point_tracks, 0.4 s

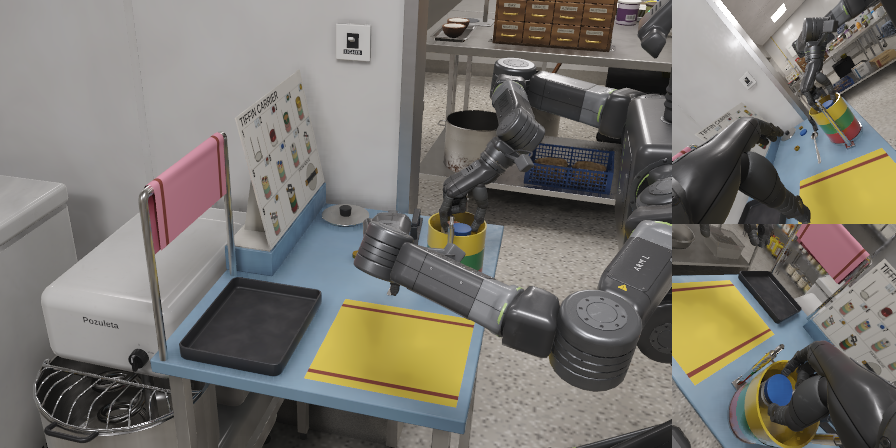R 254 4 1470, -1 90 44, -100 2 -5, 26, tips 14 19 125, 15 75 125, 6 44 66, -10 42 59, -21 41 53. L 104 59 1242, 6 55 84, -10 84 -54, 96, tips 15 12 123, 21 -106 124, 4 -106 125, -13 -107 122, -28 -104 102. Base. Camera 1642, 0 -89 -45
0: (464.9, 170.1, 1.418)
1: (470.8, 224.7, 1.472)
2: (448.6, 225.1, 1.469)
3: (0.014, 0.019, 0.125)
4: (0.015, 0.075, 0.125)
5: (0.006, 0.044, 0.066)
6: (-0.010, 0.042, 0.059)
7: (-0.021, 0.041, 0.053)
10: (396.6, 218.9, 1.142)
11: (393.7, 287.1, 1.211)
12: (397.6, 229.0, 1.273)
13: (0.015, 0.012, 0.123)
14: (0.021, -0.106, 0.124)
15: (0.004, -0.106, 0.125)
16: (-0.013, -0.107, 0.122)
17: (-0.028, -0.104, 0.102)
base: (0.000, 0.000, 0.000)

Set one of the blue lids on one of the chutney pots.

0: (464.6, 174.6, 1.422)
1: (466.7, 228.9, 1.476)
2: (452.1, 229.2, 1.474)
3: (0.015, 0.029, 0.123)
4: (0.017, 0.064, 0.124)
5: (0.006, 0.044, 0.065)
6: (-0.010, 0.042, 0.057)
7: (-0.021, 0.041, 0.052)
10: (396.6, 218.8, 1.142)
11: (393.7, 287.0, 1.211)
12: (397.6, 228.9, 1.273)
